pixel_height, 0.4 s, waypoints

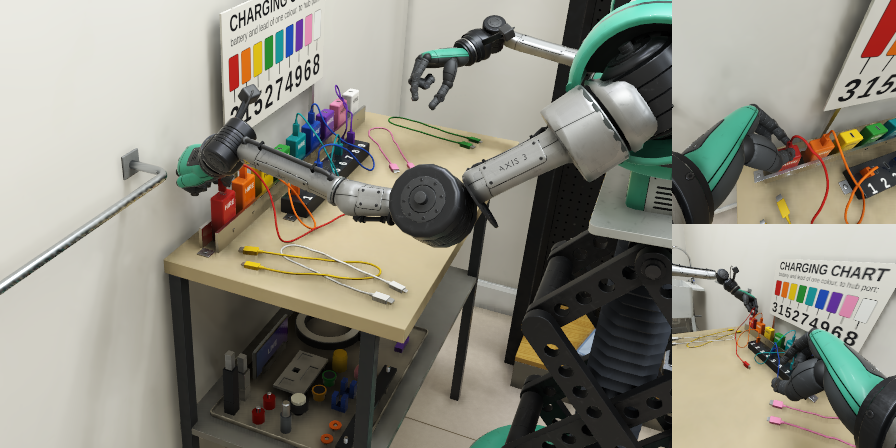R 202 581 1537, -31 78 -55, -90 -42 -10, 14, tips 15 26 125, 15 67 125, 7 44 74, -9 40 66, -22 39 59. L -178 628 1232, 25 78 57, 92 -1 -40, 1, tips 17 -35 124, 16 -57 125, 6 -45 62, -10 -44 56, -22 -42 51. Base. Camera 744, 2 50 87, 100 -4 0

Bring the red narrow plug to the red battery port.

R423098162500501500501t500501500i500502502m500500499r500500500l500500499 L219184108500502500499t501474489i505527487m500500500r501501500l501501500 B500499500
